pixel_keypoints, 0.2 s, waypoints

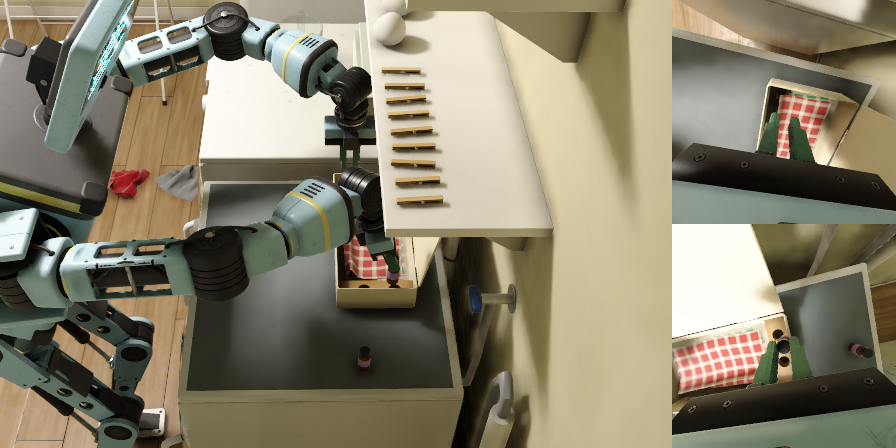R 113 72 1601, 31 65 69, 2 73 -69, 17. L 30 -135 1820, -1 69 73, 100 -1 2, 15. Base. Camera 1359, 2 -69 -73

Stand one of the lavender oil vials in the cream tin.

R544488510560539507562555511 L513346500 B500500500
